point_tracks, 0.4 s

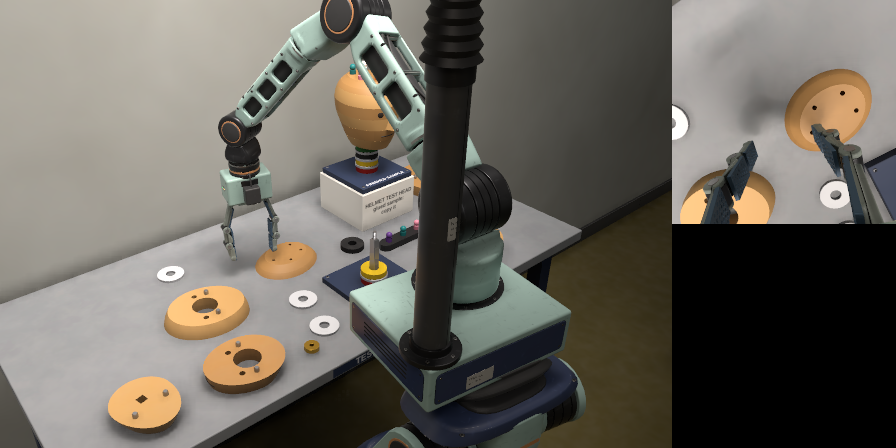R -183 49 1477, 3 87 50, 92 -22 33, 79. Base. Camera 851, -1 -86 -50
0: (246.6, 196.7, 1.417)
1: (229.7, 250.3, 1.461)
2: (273.0, 240.0, 1.493)
base: (0.000, 0.000, 0.000)

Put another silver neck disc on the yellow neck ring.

0: (194.9, 203.2, 1.419)
1: (178.2, 256.1, 1.464)
2: (224.3, 246.4, 1.495)
